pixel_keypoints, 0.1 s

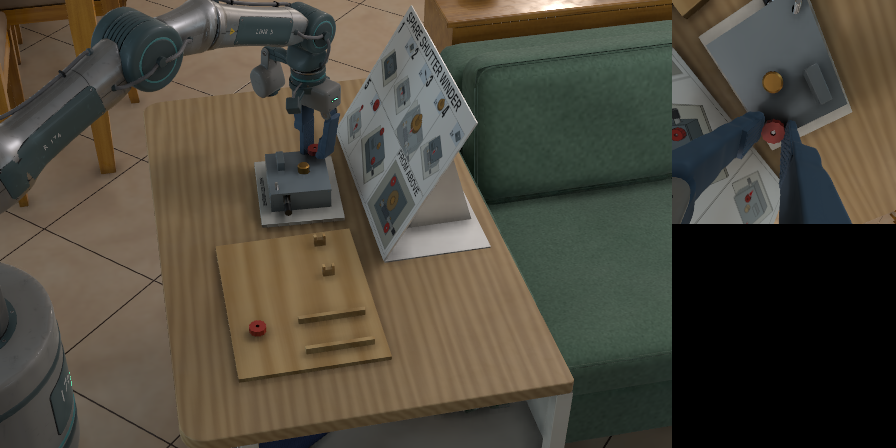R -50 -146 2103, 0 79 61, -79 -37 48, 26. Base. Camera 1239, -2 -79 -61

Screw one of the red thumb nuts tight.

R475299501477385503473377499 B500500500
